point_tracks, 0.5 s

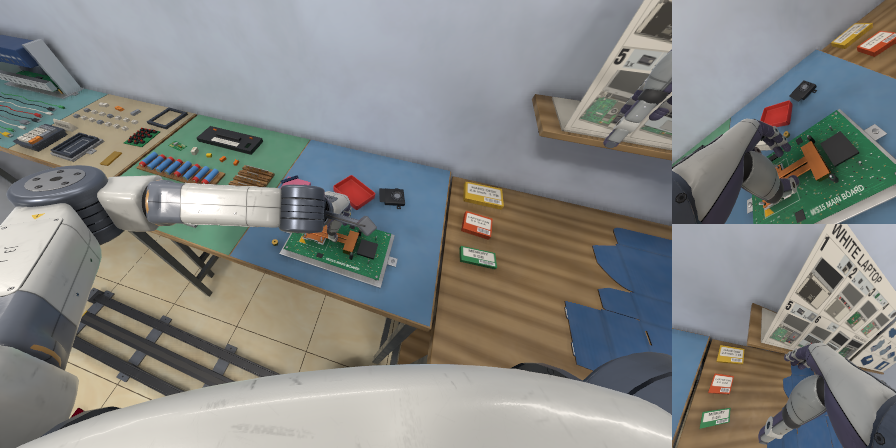R 416 -147 351, 0 59 81, 73 -55 40, 96, tips 15 -12 123, 21 106 124, 4 106 125, -13 107 122, -28 104 102. L 6 11 594, 5 57 82, -34 78 -53, 36, tips 15 -21 124, 23 -72 126, 6 -72 125, -9 -40 66, -21 -39 60. Base. Head -5 54. Camera 564, 0 -59 -81
0: (735.7, 14.0, 0.254)
1: (614.1, 137.6, 0.328)
2: (634.4, 106.4, 0.375)
3: (0.015, -0.012, 0.123)
4: (0.021, 0.106, 0.124)
5: (0.004, 0.106, 0.125)
6: (-0.013, 0.107, 0.122)
7: (-0.028, 0.104, 0.102)
10: (335.0, 194.6, 0.496)
11: (333.3, 237.0, 0.580)
12: (341.1, 218.7, 0.609)
13: (0.015, -0.021, 0.124)
14: (0.023, -0.072, 0.126)
15: (0.006, -0.072, 0.125)
16: (-0.009, -0.040, 0.066)
17: (-0.021, -0.039, 0.060)
base: (0.000, 0.000, 0.000)
head: (-0.089, 0.941)

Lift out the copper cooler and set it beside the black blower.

0: (735.4, 14.2, 0.255)
1: (613.9, 137.7, 0.328)
2: (634.2, 106.4, 0.375)
10: (334.7, 197.1, 0.503)
11: (333.0, 238.7, 0.587)
12: (340.7, 220.6, 0.616)
14: (0.023, -0.073, 0.125)
16: (-0.009, -0.041, 0.066)
base: (0.000, 0.000, 0.001)
